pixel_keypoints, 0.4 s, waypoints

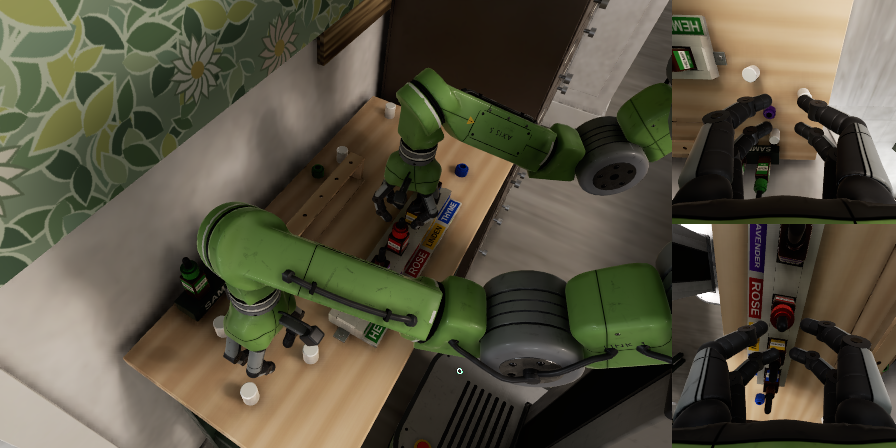R 129 -21 857, -2 63 78, -93 -29 21, 35, tips 17 -25 146, 18 26 146, -18 13 143, -18 -14 143. L -98 177 655, -2 62 78, -53 66 -54, 28, tips 18 22 147, 18 -22 147, -18 -22 147, -18 22 147. Base. Camera 763, 2 -62 -78

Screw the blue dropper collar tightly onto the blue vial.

R570335515577408525546414501t502496500i500503500m500515504r500486503 L423621500423699502441663498t500500500i500500500m500500500r500500500
